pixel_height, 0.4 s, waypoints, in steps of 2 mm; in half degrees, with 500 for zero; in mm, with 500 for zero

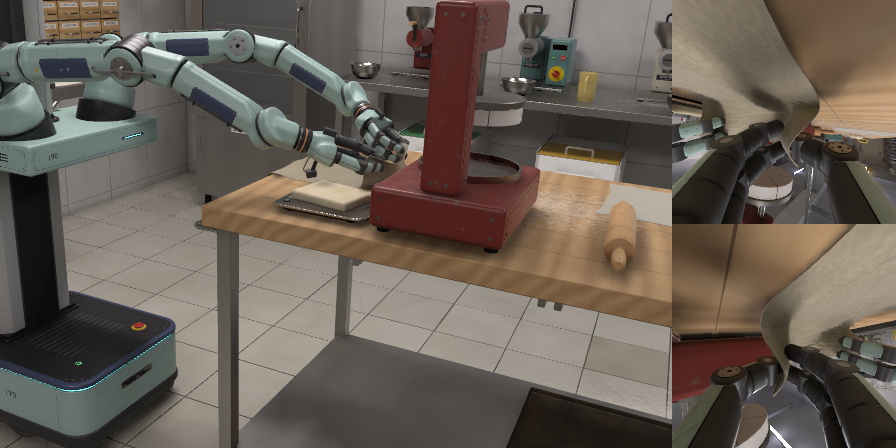R 116 438 1708, 93 32 17, -12 -19 97, 0, tips 0 -6 177, 15 9 179, -15 9 179. L 188 440 1858, 47 36 -81, 81 19 55, 0, tips 0 8 178, 15 -9 180, -15 -7 178. Camera 1384, 2 33 94, 100 -5 0

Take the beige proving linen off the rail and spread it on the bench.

R378171466500508499500t500522487i500482491m500481490 L401157466501490501500t500476487i500522490m500517492
